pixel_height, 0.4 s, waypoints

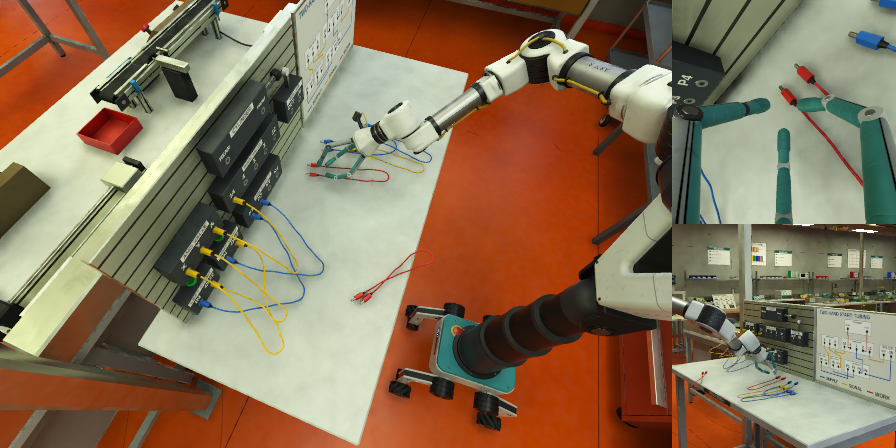R -18 846 684, -72 70 -2, 70 72 2, 35, tips 0 -25 199, 20 12 199, -21 12 199. Base. Camera 899, 2 87 49, 100 -2 0

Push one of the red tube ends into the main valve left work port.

R315170028500511500482t500511498i488493497m511493497 B500500500
